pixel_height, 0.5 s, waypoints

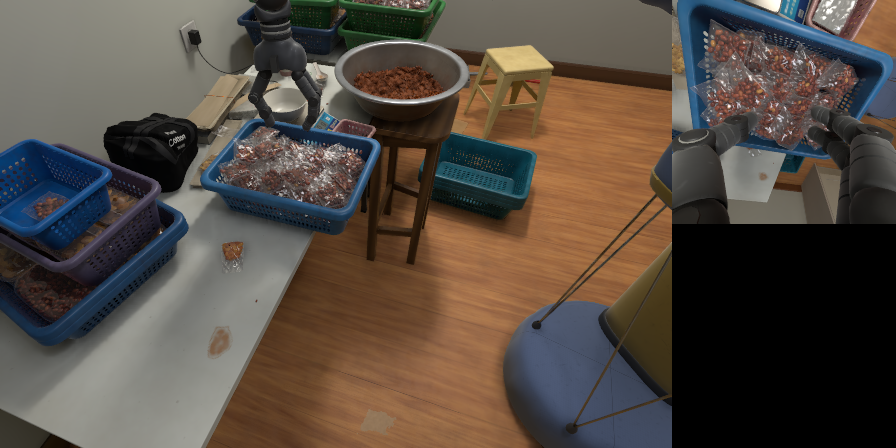R -124 507 784, 3 99 -13, 99 -5 -14, 68, tips 0 -46 177, 15 45 178, -15 45 178. Camera 726, -2 74 67, 100 3 0

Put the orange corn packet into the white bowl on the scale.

R230175196523442509501t500500500i500500500m500500500
